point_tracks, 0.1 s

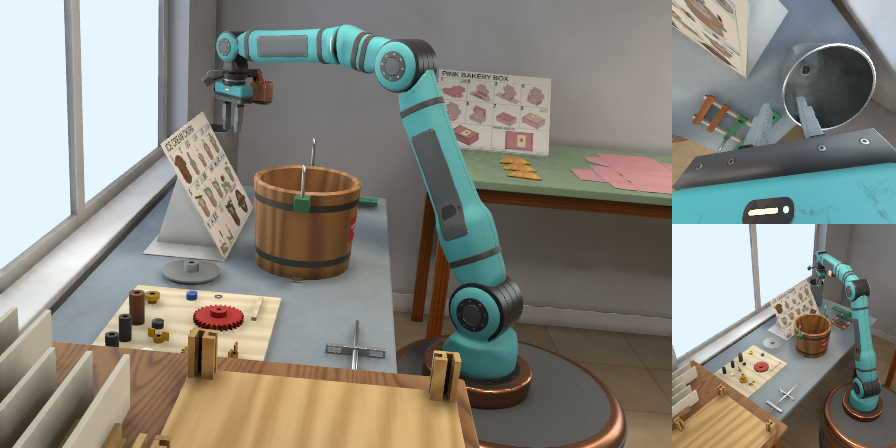R -295 -277 2139, -8 95 32, -76 -27 60, 35. Base. Camera 645, 8 -95 -31
0: (233.0, 83.2, 2.101)
1: (237.8, 127.4, 2.123)
2: (224.8, 123.8, 2.155)
base: (0.000, 0.000, 0.000)

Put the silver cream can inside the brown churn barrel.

0: (233.0, 89.6, 2.108)
1: (237.8, 133.6, 2.129)
2: (224.8, 129.8, 2.162)
